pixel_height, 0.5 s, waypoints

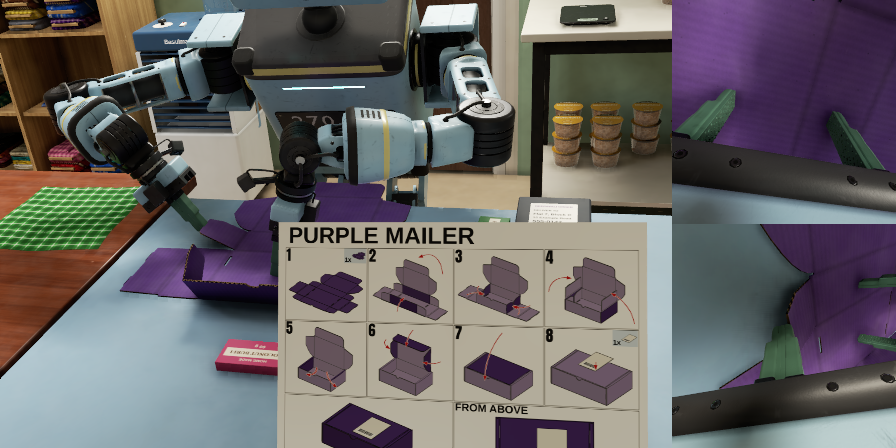R -327 656 1292, 55 82 -14, 79 -57 -21, 0. L -158 678 1188, -24 97 6, 24 0 97, 101. Base. Camera 695, -5 47 88, 99 10 0

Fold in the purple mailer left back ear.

R226215056504499515500 L286259003500498500500 B500500501
